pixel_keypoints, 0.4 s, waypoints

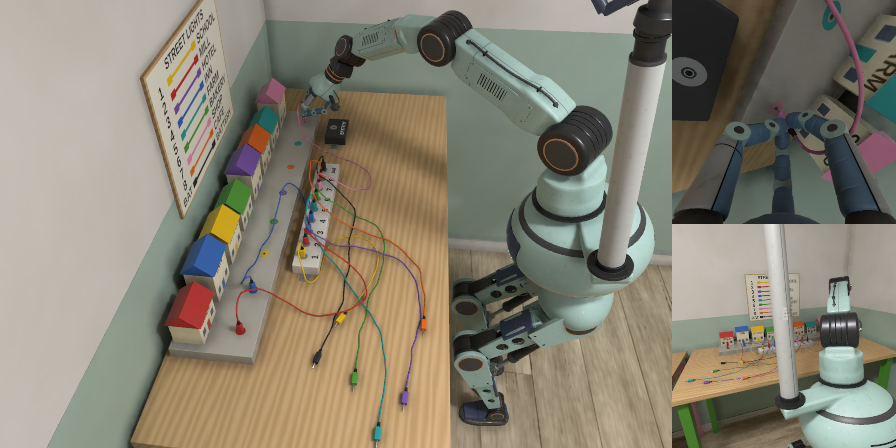R -90 -347 1757, -53 56 63, -83 -47 -29, 2, tips 0 -4 143, 11 4 145, -10 3 145. Base. Camera 1790, -2 -72 -69

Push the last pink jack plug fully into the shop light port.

R490295503475340504466331502t500507496i470492478m531491477 B500500500
